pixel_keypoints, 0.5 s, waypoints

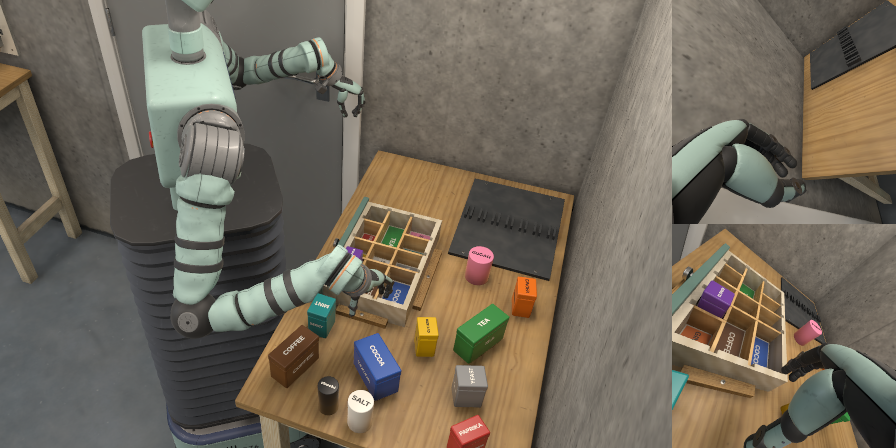R 68 162 1335, -1 73 69, 76 -44 48, 73, tips 13 -4 105, 17 82 106, 3 82 105. L 39 -302 1732, -1 73 68, -97 16 -19, 13, tips 13 -26 105, 18 -52 106, 3 -52 105. Base. Camera 1136, 1 -74 -68

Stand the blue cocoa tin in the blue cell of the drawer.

R544625448521693457560671444t500500500i500500500m500500500 L514274500506334499520332500t500500500i500501500
